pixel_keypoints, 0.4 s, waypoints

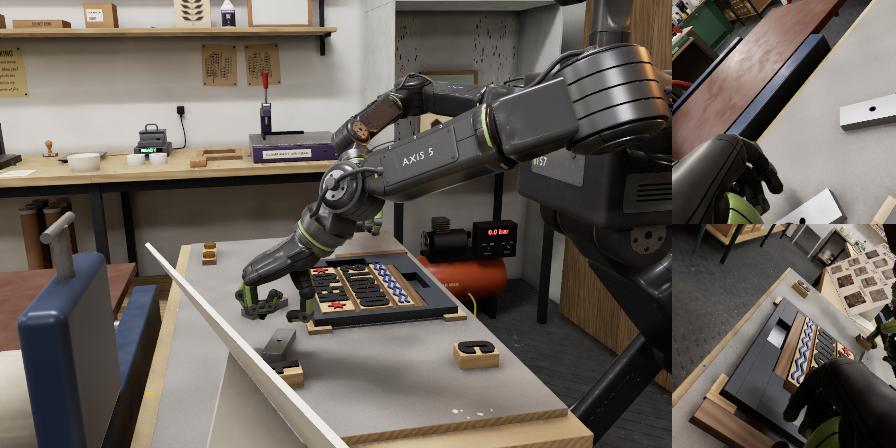R 71 25 1155, 4 99 16, 17 15 -97, 9, tips 17 30 106, 18 64 108, 7 44 74, -10 40 66, -22 39 59. L -82 136 791, -2 96 27, 98 7 -18, 15, tips 17 -26 107, 17 -68 108, 6 -43 74, -10 -40 66, -21 -39 60. Base. Camera 386, -2 -97 -26

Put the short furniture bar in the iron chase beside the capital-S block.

R529448513529534513534538505t500494500i499506500m500500500r500500500l501500500 L439522500454648499427644500t501500501i500500500m500500500r500500500l500500500 B500500500
